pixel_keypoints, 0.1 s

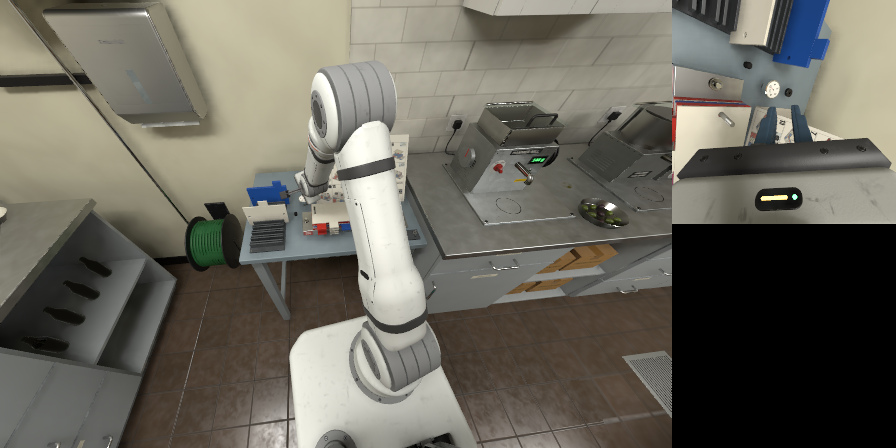R -128 -131 875, -29 -5 96, -42 -89 -17, 19. Base. Camera 1620, 0 -64 -77

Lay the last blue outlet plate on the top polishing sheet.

R466431510464450506460437513 B500500500
